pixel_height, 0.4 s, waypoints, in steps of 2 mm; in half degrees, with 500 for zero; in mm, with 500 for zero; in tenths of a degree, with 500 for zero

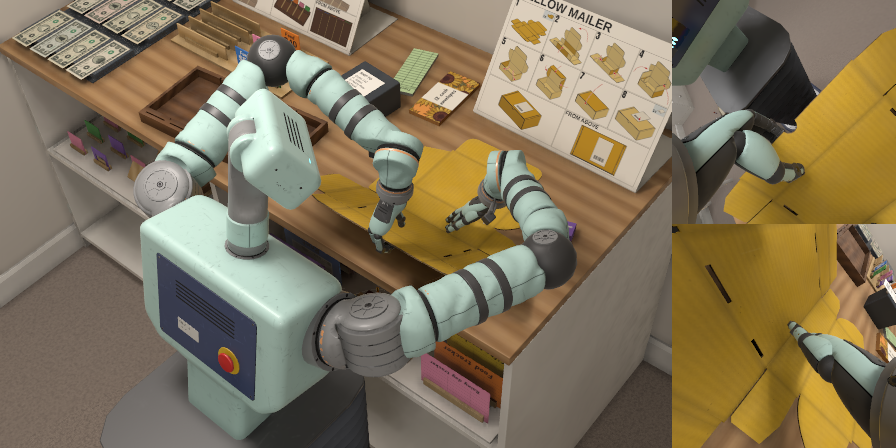R 181 1410 1276, 24 95 -21, -70 31 64, 24, tips 47 87 63, 22 117 85, 3 131 83. L 6 1308 1211, 31 89 34, 60 -46 66, 31, tips 13 -18 105, 18 -62 106, 4 -61 106. Base. Camera 2230, -6 72 69, 100 8 0

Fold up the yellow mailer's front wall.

R482240408497500498497t500500500i500503496m502493507 L408202483492499507498t500500500i500503499m500501500 B500500500
